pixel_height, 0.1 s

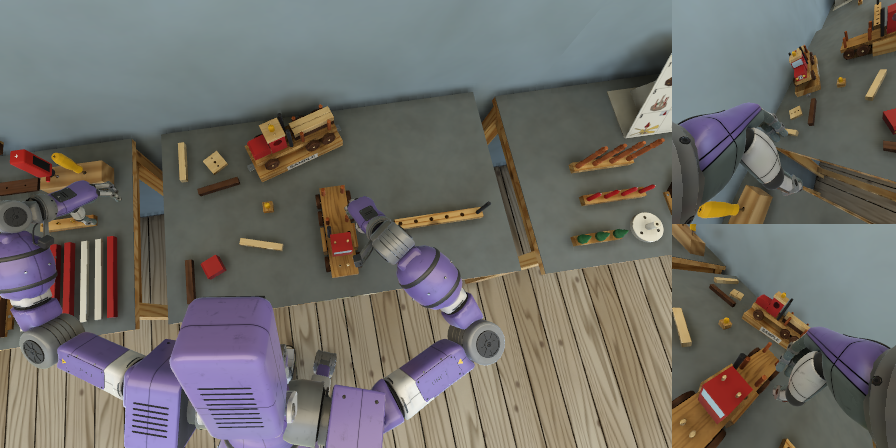R 52 975 258, -3 100 7, -45 -8 89, 21, tips 15 29 124, 24 65 125, 6 65 125, -10 41 65. L -612 944 282, 0 100 0, -60 0 -80, 67, tips 15 -6 125, 24 -88 126, 6 -88 125, -10 -40 66. Base. Camera 1181, 0 97 25, 100 0 0

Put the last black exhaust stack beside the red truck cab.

R376216199500518500501t500500500i500500500m500501500r500500501 L103208237500500500501t500500500i500500500m500501500r500500500
